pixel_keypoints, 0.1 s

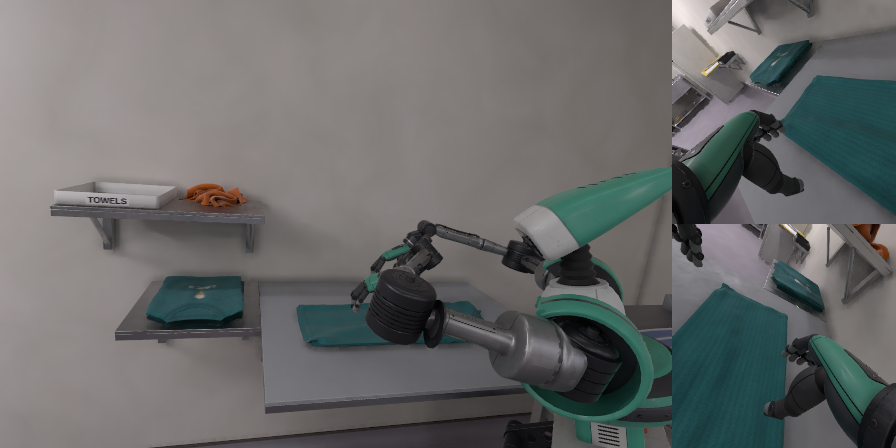R 181 196 1248, -12 99 10, -99 -12 0, 78, tips 15 0 125, 21 93 126, 4 93 126, -13 94 122, -28 95 107. L 105 231 995, -11 94 32, 95 19 -24, 78, tips 15 0 124, 21 -93 126, 4 -93 125, -12 -94 122, -27 -95 107. Base. Camera 1354, 9 -98 -19

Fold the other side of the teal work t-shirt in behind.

R555534512565587511539584506t500501500i500500500m500500500r500500500l500500500 L553567523565630528527617521i500500500m500500500r500500500l500501500 B500500500
